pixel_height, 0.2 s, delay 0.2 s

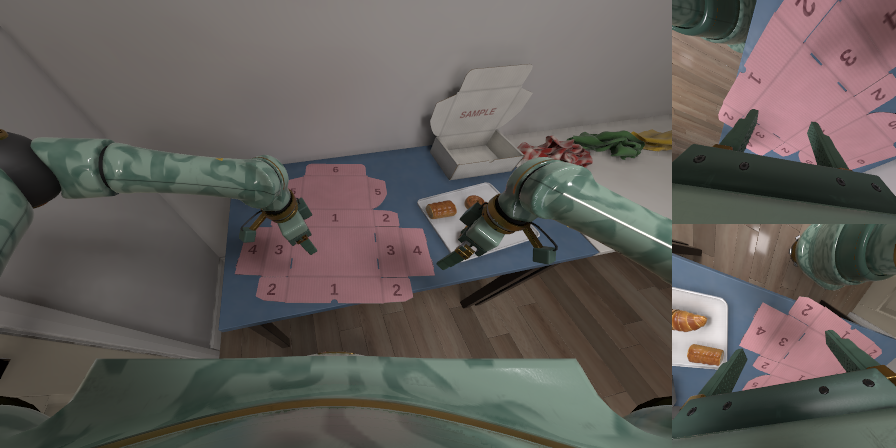R 270 443 246, -17 98 7, -70 -7 -71, 110. L -75 472 290, 25 97 6, -45 6 89, 70. Base. Head 0 55. Camera 653, 0 82 57, 100 0 0

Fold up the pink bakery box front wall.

R408262157510446510500 L295241128510552490501 B500500500 E500500
